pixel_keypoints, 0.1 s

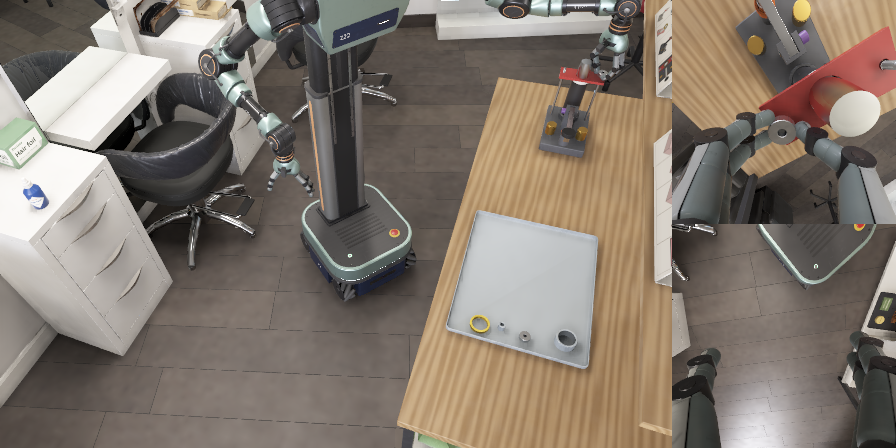R -157 -121 1828, 6 64 77, 98 9 -15, 126, tips 0 -75 146, 12 74 147, -12 74 147. L 871 -497 1724, 6 64 77, -55 -62 56, 20, tips 0 19 146, 12 -17 147, -12 -19 147. Base. Camera 2129, -6 -64 -77

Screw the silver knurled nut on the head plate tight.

R450409500t500500500i500500500m500500500 L776223500762269498765275503t500492496i500506498m500507497 B500500500
